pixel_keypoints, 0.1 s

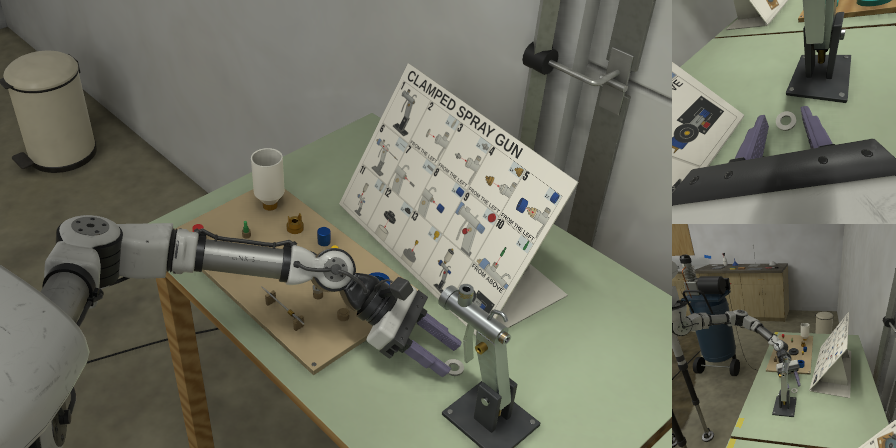R 172 205 1322, 80 60 6, -40 61 -69, 47. Base. Camera 1030, -1 -76 -65

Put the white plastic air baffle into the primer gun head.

R551629500618674500605720500 B500500500
